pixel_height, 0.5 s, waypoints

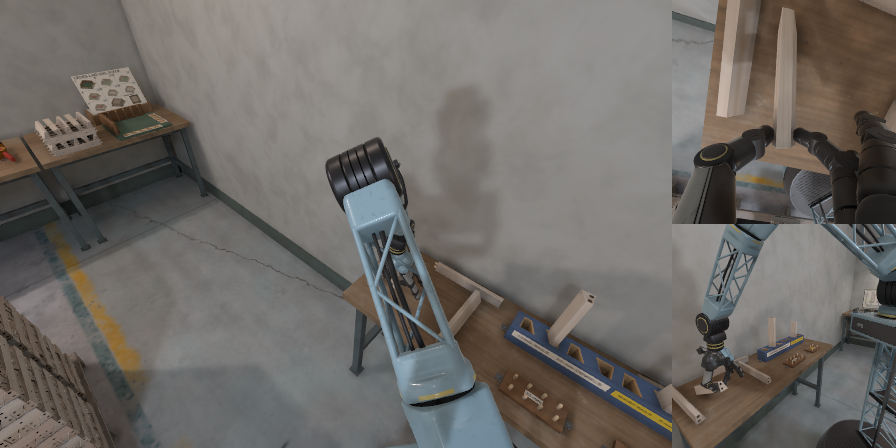R 226 913 771, 9 99 8, 86 -4 -51, 23, tips 0 -24 176, 30 99 175, 0 22 178, -30 100 175. Base. Camera 1020, 0 64 77, 100 0 0

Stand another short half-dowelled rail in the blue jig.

R398267156496499504484t500508498i500500500m500491497r500500500 B500500500
